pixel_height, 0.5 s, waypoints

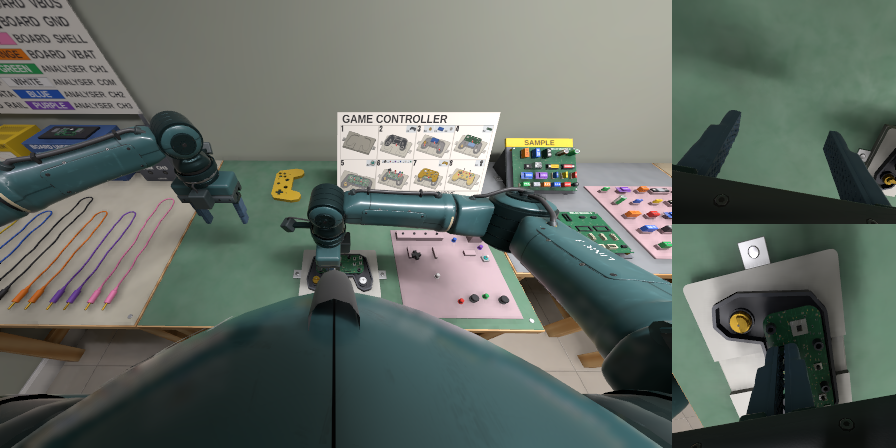R -15 491 265, 0 100 1, 1 -1 100, 4. L -259 405 341, 0 100 0, 100 0 -1, 75. Base. Head 0 52. Camera 534, 0 78 62, 100 0 0

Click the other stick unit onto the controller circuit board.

R330260057499501501509 L226217129500501500500 B500500500 E498499
